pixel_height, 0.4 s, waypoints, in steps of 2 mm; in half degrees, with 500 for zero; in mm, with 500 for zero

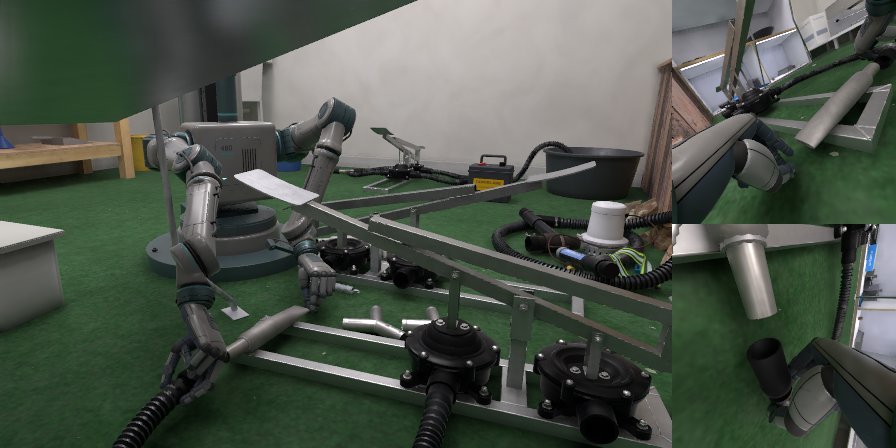R -252 449 636, -48 72 -50, 87 30 -39, 33, tips 13 19 122, 17 66 123, 3 67 124, -8 29 64, -17 31 57. L -59 467 987, -4 92 -39, -58 30 76, 2, tips 16 -41 122, 24 -64 123, 6 -52 123, -9 -32 78, -18 -32 70. Camera 495, 0 26 97, 100 0 0

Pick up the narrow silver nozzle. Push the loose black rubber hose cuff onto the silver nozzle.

R192386023499497499485t507545481i503473492m502474487r500500499l500500501 L308308012500497500499t504469481i497521494m499516490r500501496l501501496
